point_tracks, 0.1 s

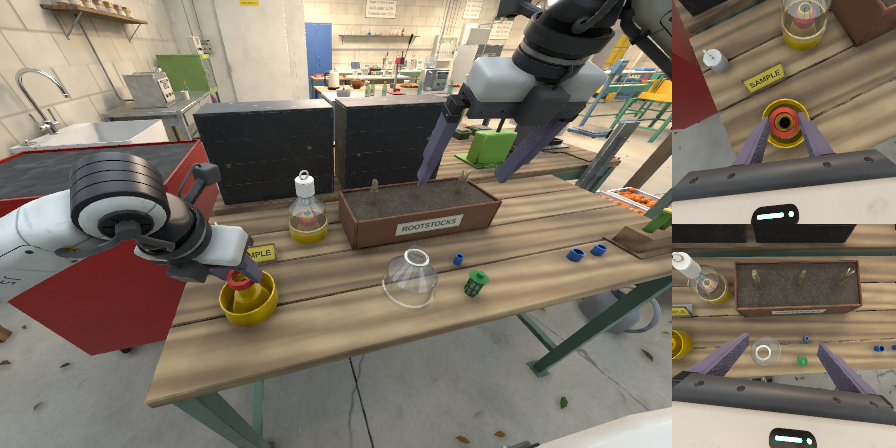R 219 -85 383, -2 52 86, 100 -3 4, 128. L -183 96 430, 3 47 88, 100 6 -6, 53. Camera 439, 0 -79 -61
0: (511.7, 105.4, 0.280)
1: (420.3, 173.9, 0.380)
2: (504.9, 172.5, 0.386)
10: (205.7, 250.9, 0.324)
11: (258.0, 274.5, 0.427)
12: (221.3, 271.8, 0.432)

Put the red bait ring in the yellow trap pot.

0: (511.7, 105.5, 0.280)
1: (420.3, 174.0, 0.380)
2: (504.9, 172.5, 0.386)
10: (205.6, 253.0, 0.327)
11: (256.5, 276.0, 0.431)
12: (223.1, 273.7, 0.435)
